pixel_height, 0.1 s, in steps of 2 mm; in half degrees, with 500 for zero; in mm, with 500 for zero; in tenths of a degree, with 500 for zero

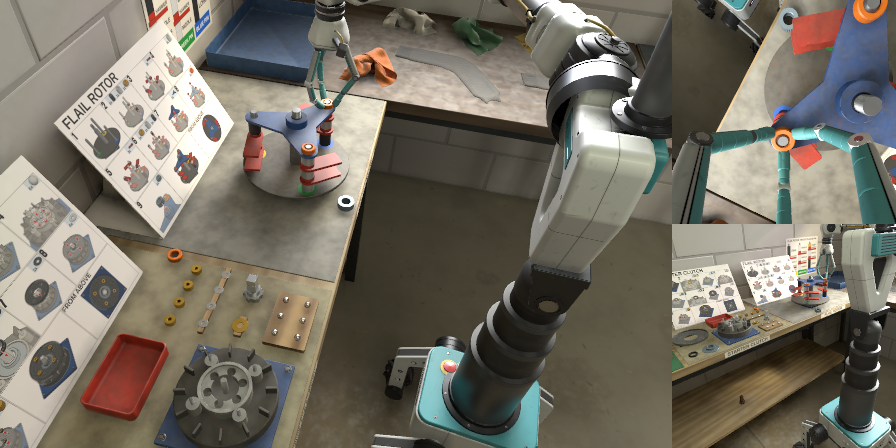R 14 665 1005, 1 100 0, -98 1 20, 22, tips 0 -18 198, 14 8 198, -15 9 198. Base. Camera 1624, 4 73 68, 100 -5 0

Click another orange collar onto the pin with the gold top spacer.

R326101480500500500478t500507498i492494498m508494498 B500500500
